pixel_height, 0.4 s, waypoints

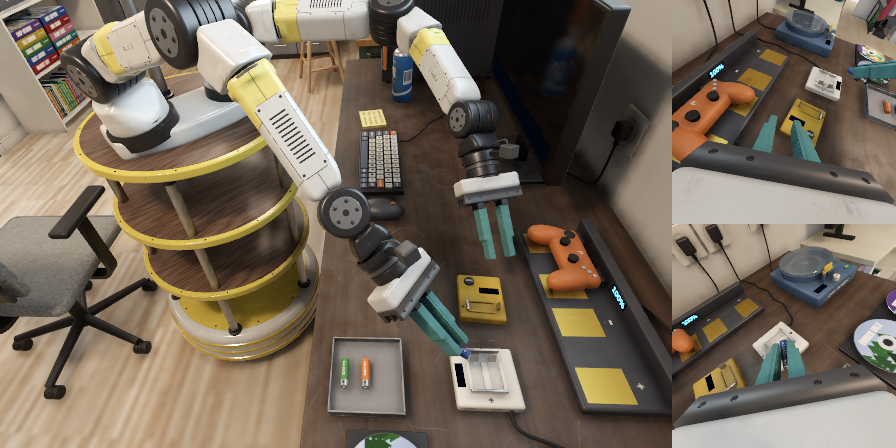R 139 560 318, 61 66 -45, -60 0 -80, 12. L 268 577 513, 11 66 -74, -99 0 -15, 26. Camera 648, -5 68 73, 100 7 0

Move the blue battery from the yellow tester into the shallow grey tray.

R431371086500532501488 L484228084497521500500
